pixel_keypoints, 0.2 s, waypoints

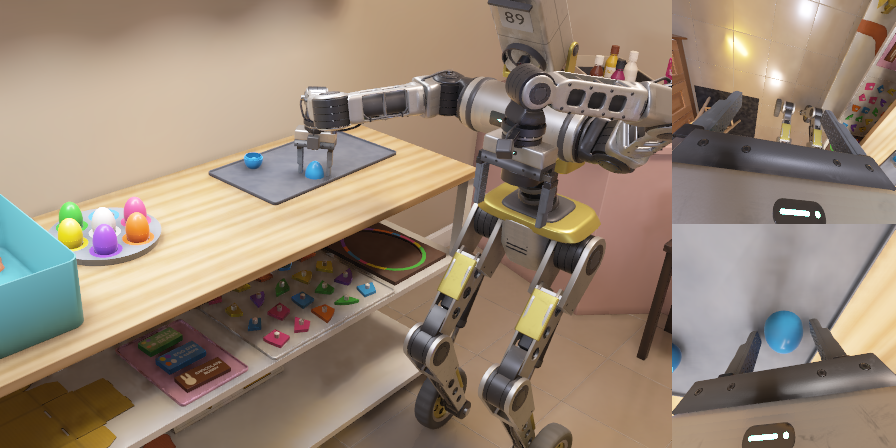R -59 -152 2141, -4 89 46, 99 11 -13, 68. L 291 -28 1280, -5 88 46, -72 -35 60, 110. Base. Camera 882, 5 -88 -46

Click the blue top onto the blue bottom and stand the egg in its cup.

R479357500467415499489419501 L683374500 B500500500
